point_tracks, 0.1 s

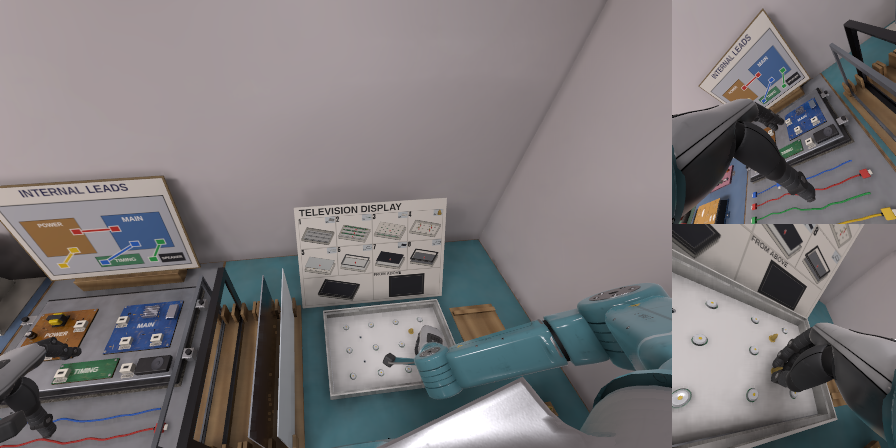R 214 330 702, -1 71 71, 44 -63 64, 1, tips 15 39 124, 24 58 125, 6 52 124. L -448 266 449, 0 71 70, 35 66 -67, 96, tips 15 12 123, 21 -106 124, 4 -106 125. Base. Head -20 45. Camera 751, 0 -71 -70
0: (431.2, 332.7, 0.617)
1: (418.3, 356.8, 0.695)
2: (420.3, 349.2, 0.708)
3: (0.015, 0.039, 0.124)
4: (0.024, 0.058, 0.125)
5: (0.006, 0.052, 0.124)
10: (-5.1, 359.8, 0.365)
11: (46.4, 427.8, 0.410)
12: (69.4, 351.9, 0.488)
13: (0.015, 0.012, 0.123)
14: (0.021, -0.106, 0.124)
15: (0.004, -0.106, 0.125)
base: (0.000, 0.000, 0.000)
head: (-0.352, 0.781)

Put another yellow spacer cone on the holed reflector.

0: (431.3, 332.6, 0.618)
1: (418.4, 356.7, 0.696)
2: (420.4, 349.3, 0.709)
3: (0.016, 0.040, 0.124)
4: (0.024, 0.057, 0.125)
10: (-5.0, 359.6, 0.365)
11: (46.5, 427.6, 0.410)
12: (69.5, 351.7, 0.488)
